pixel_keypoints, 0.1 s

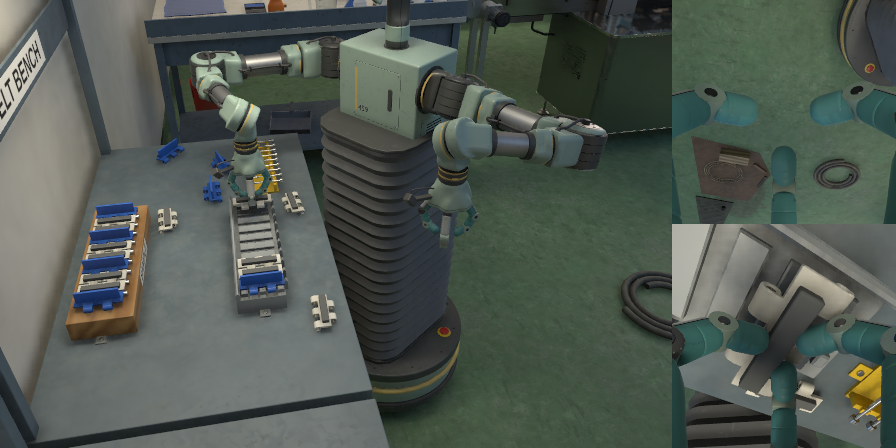R -226 -66 1580, 1 82 58, -19 -57 80, 21, tips 0 -20 132, 15 9 132, -16 9 132. L 237 29 1286, 1 81 58, -73 -39 56, 38, tips 0 27 133, 23 -13 132, -23 -13 132. Base. Camera 942, -1 -81 -58

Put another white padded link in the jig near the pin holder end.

R411408502416470506415463498t500503499i499497499m501498499 L613449500595510501619528499t500500500i500500500m500500500 B500500500
